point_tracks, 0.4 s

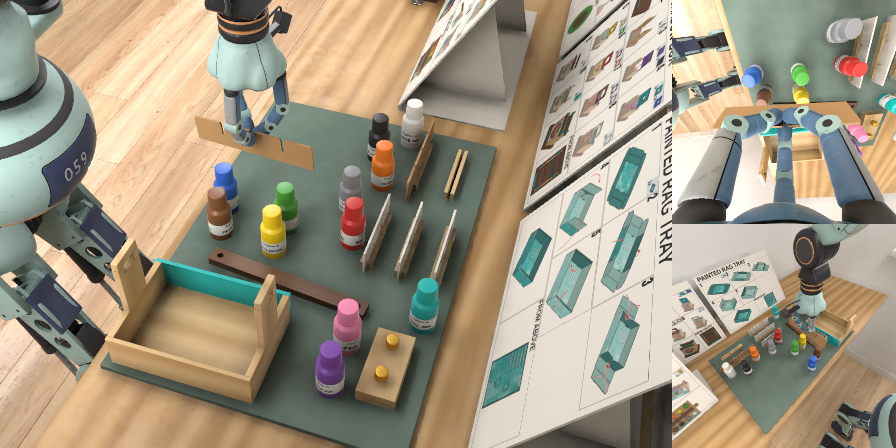R -110 -122 993, -1 70 72, 56 60 -57, 3, tips 0 -10 146, 7 2 145, -8 6 146. Base. Camera 821, 2 -70 -72
0: (245.0, 51.4, 0.907)
1: (247.2, 125.5, 0.999)
2: (255.8, 134.6, 0.986)
3: (0.000, -0.010, 0.146)
4: (0.007, 0.002, 0.145)
5: (-0.008, 0.006, 0.146)
base: (0.000, 0.000, 0.000)

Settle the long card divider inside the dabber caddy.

0: (222.9, 64.9, 0.843)
1: (225.3, 145.5, 0.932)
2: (232.2, 154.4, 0.920)
3: (0.000, -0.006, 0.144)
4: (0.001, 0.001, 0.143)
5: (-0.002, 0.001, 0.143)
